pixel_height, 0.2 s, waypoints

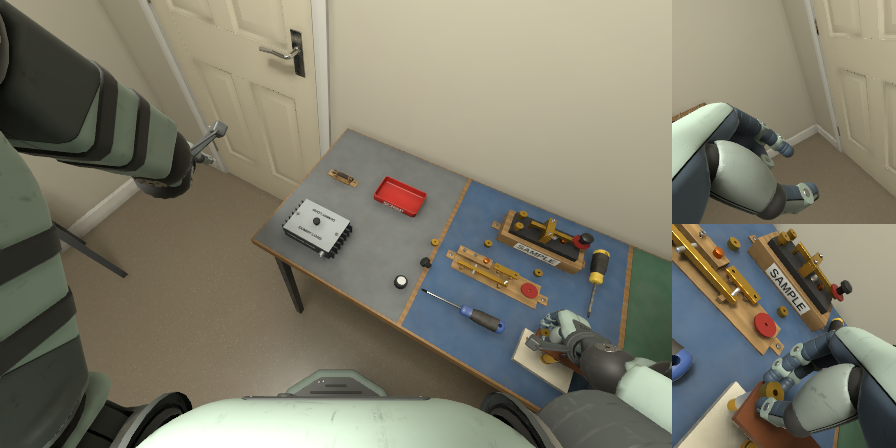R 447 665 139, 0 100 1, 55 0 84, 11, tips 13 27 104, 20 50 105, 5 52 105, -8 36 47. L -263 417 418, 19 83 53, 81 18 -56, 18, tips 13 -18 105, 13 -61 106, 6 -37 62, -9 -34 55. Base. Head 0 58. Camera 747, 0 85 53, 100 0 0

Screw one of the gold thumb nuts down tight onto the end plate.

R545332081500526500489t502513496i499492498m500493497r500501500 L199153330500500500501t500500500i500499500m500500500r500500500 B500500500 E499499
